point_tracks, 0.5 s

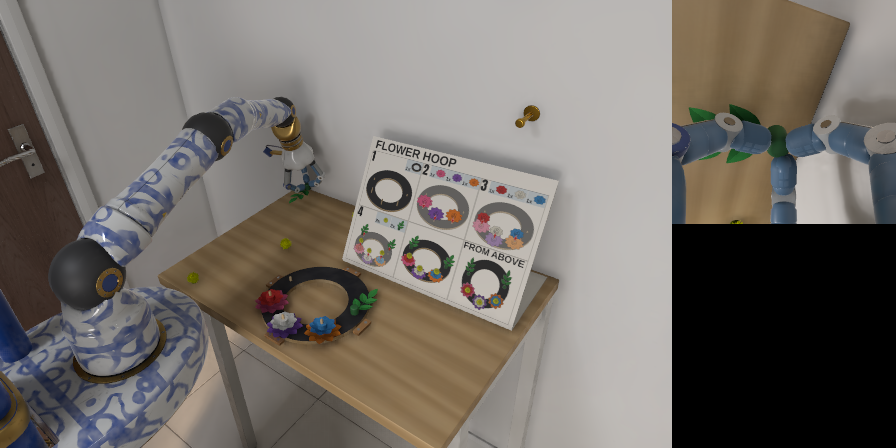R -78 -109 1482, 24 67 70, 77 -57 29, 12, tips 0 -18 132, 11 4 132, -11 6 132. Base. Camera 777, -8 -83 -56
0: (295.0, 151.5, 1.398)
1: (302.9, 187.4, 1.478)
2: (311.9, 181.0, 1.487)
3: (0.000, -0.018, 0.132)
4: (0.011, 0.004, 0.132)
5: (-0.011, 0.006, 0.132)
base: (0.000, 0.000, 0.000)

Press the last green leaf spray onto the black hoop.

0: (293.2, 156.3, 1.357)
1: (302.4, 192.9, 1.435)
2: (306.4, 188.2, 1.446)
3: (0.000, -0.011, 0.128)
4: (0.003, -0.001, 0.126)
5: (-0.001, 0.001, 0.125)
